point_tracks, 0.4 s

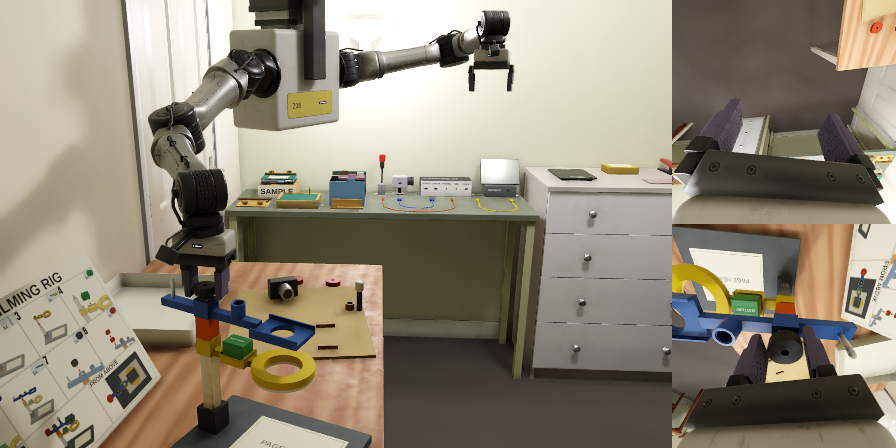R -225 112 1034, -1 96 29, -98 -7 19, 45. L 441 -391 1699, 0 98 20, -93 -8 36, 94. Base. Camera 691, 0 -96 -28
0: (202.0, 221.2, 0.999)
1: (223.3, 288.9, 1.028)
2: (188.3, 285.7, 1.040)
10: (491.8, 42.6, 1.675)
11: (469.3, 86.4, 1.720)
12: (510.2, 86.2, 1.678)
base: (0.000, 0.000, 0.000)

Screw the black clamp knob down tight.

0: (201.5, 221.2, 0.999)
1: (221.4, 282.7, 1.054)
2: (188.5, 292.3, 1.013)
10: (491.8, 42.6, 1.675)
11: (469.3, 86.5, 1.720)
12: (510.1, 86.2, 1.678)
